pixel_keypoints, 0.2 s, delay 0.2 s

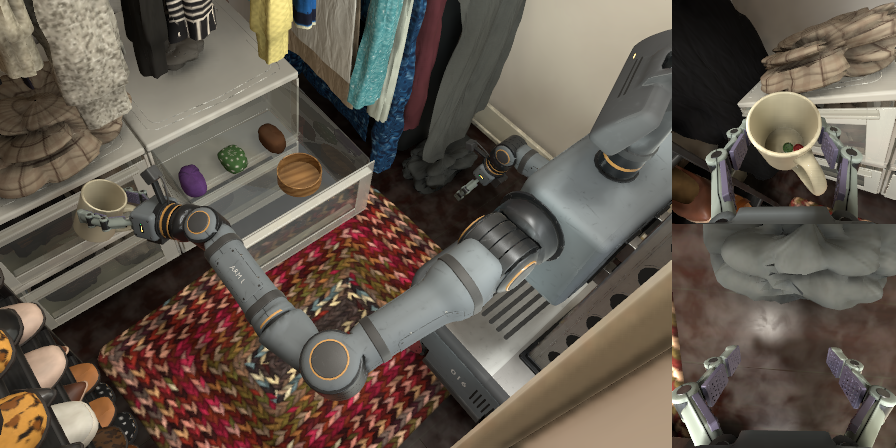R 393 -105 1655, -24 36 90, 75 -52 41, 106. L -430 -35 1046, -92 -19 33, 38 -50 78, 77. Camera 1378, 6 -53 -85

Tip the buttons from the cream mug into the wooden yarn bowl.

R652418500618461500646429500 L358421501318392492292402509
